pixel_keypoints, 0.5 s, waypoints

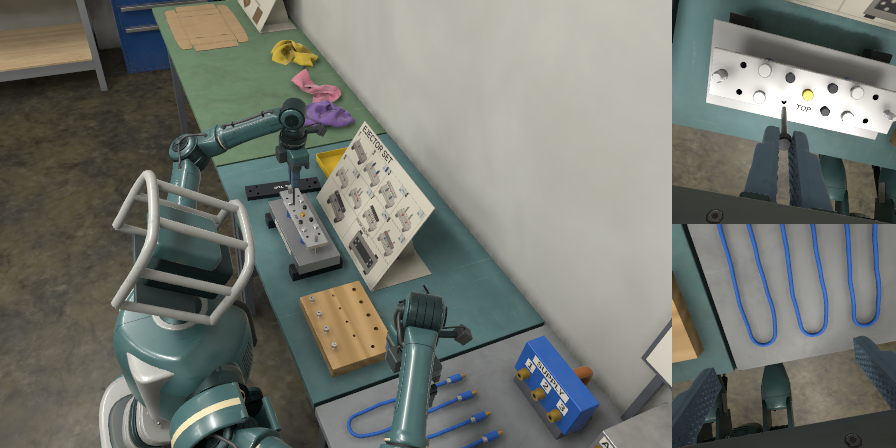R 131 294 1004, -5 73 69, 39 64 -66, 110. L -114 -118 1458, -5 73 68, 39 64 -66, 10. Base. Camera 1140, 5 -73 -68

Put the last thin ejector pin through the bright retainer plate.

L457392513459449515456442510 B500500500
